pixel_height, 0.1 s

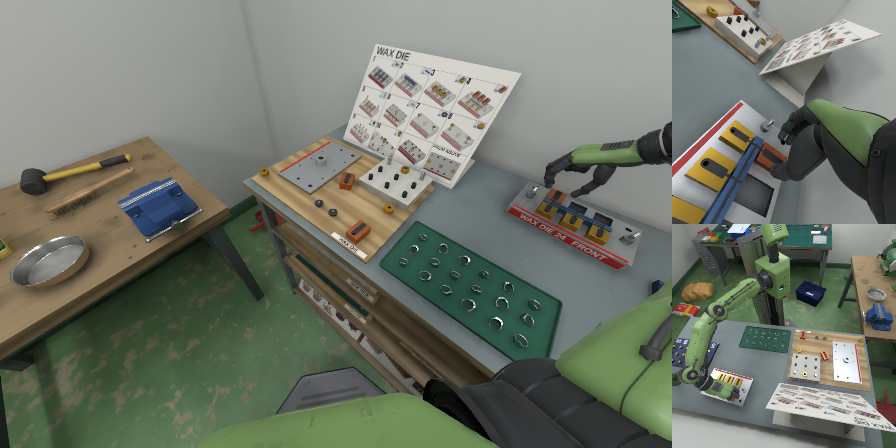R 572 373 432, 8 99 8, -68 -1 74, 39, tips 15 19 125, 24 73 125, 7 73 125, -10 42 57. Base. Camera 444, 0 77 64, 100 0 0

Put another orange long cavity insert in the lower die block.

R558175100499493507501t500500500i500501501m500500500r500499506
